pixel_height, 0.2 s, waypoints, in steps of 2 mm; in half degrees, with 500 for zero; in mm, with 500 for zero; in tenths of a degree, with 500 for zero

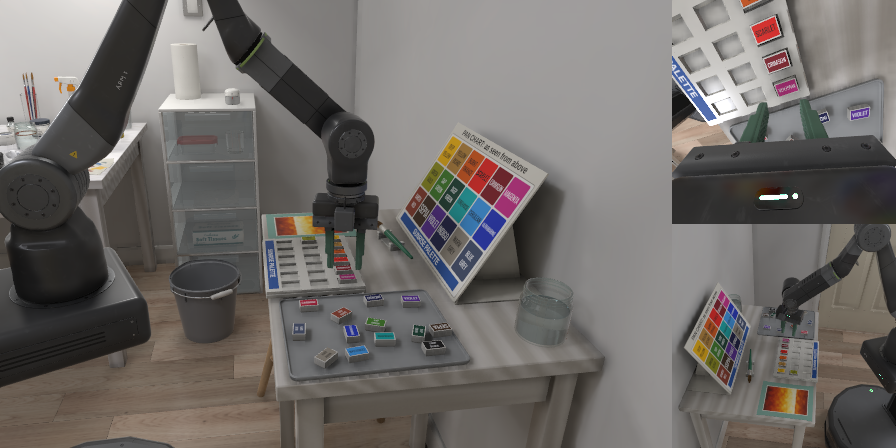R 23 430 855, 0 100 0, 100 0 -9, 39. Base. Camera 1292, 1 39 92, 100 -2 0

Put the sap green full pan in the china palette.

R356274431500508500500 B500500500
